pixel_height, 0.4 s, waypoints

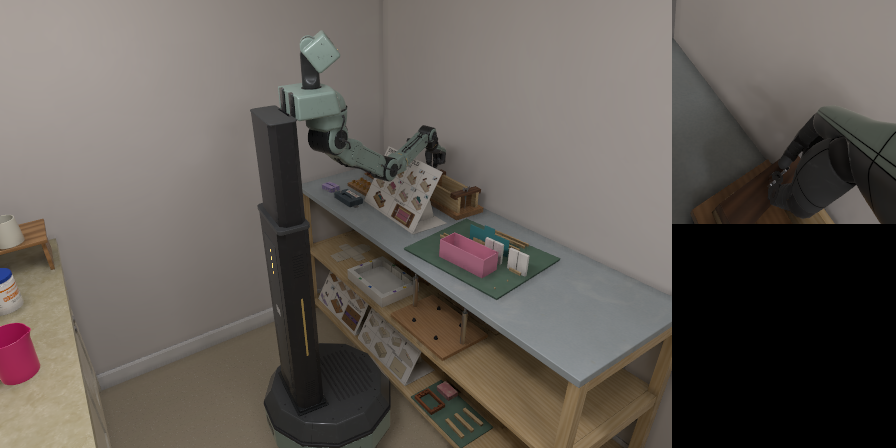R 439 937 2328, -1 100 5, 59 -4 80, 11, tips 19 35 149, 21 78 150, 8 52 89, -13 49 80. Base. Camera 1080, -2 47 88, 100 5 0

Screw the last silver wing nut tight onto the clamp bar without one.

R432160186500501500496t500500501i500499501m500500500 B500500500
